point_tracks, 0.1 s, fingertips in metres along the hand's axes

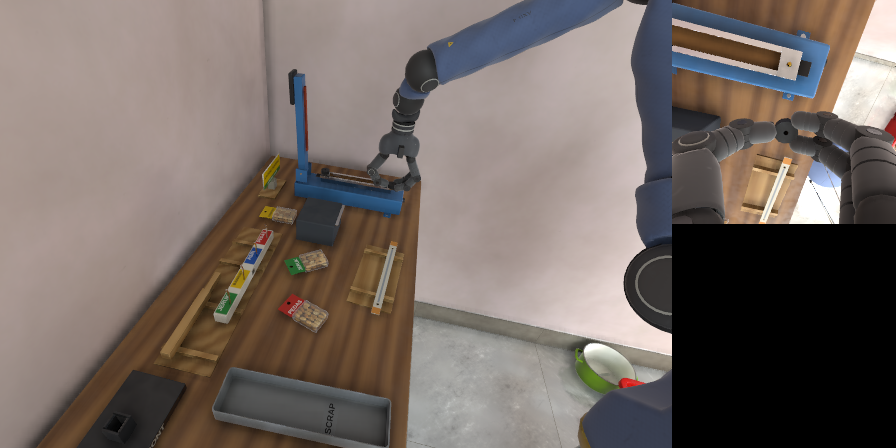R 165 -112 1058, -7 78 62, 100 9 0, 15, tips 0 -20 158, 15 17 160, -15 17 160. Base. Camera 679, 7 -78 -62
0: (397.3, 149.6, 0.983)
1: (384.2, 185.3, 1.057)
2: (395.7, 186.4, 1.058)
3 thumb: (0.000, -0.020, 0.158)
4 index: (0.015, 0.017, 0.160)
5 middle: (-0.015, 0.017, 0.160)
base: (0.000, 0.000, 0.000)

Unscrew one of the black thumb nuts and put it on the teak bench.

0: (397.2, 167.2, 0.967)
1: (386.2, 202.4, 1.042)
2: (393.0, 203.5, 1.040)
3 thumb: (0.000, -0.015, 0.155)
4 index: (0.015, 0.011, 0.158)
5 middle: (-0.015, 0.012, 0.158)
